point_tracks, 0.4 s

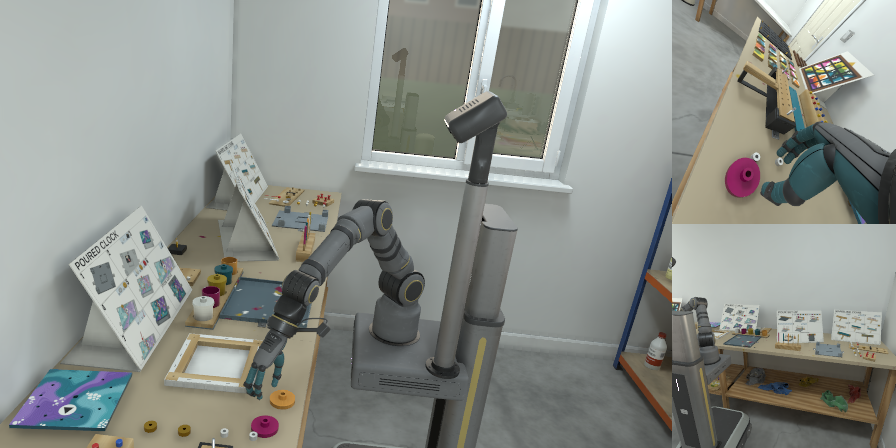R -144 339 1118, -8 93 35, -60 23 -77, 36, tips 13 15 104, 18 63 106, 3 64 105. Base. Camera 1625, 9 -94 -34
0: (267.6, 336.8, 1.077)
1: (274.6, 380.7, 1.140)
2: (255.6, 393.3, 1.096)
3: (0.013, 0.015, 0.104)
4: (0.018, 0.063, 0.106)
5: (0.003, 0.064, 0.105)
base: (0.000, 0.000, 0.000)

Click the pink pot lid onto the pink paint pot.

0: (269.0, 359.6, 1.079)
1: (275.1, 402.1, 1.142)
2: (256.9, 415.8, 1.097)
3: (0.013, 0.014, 0.105)
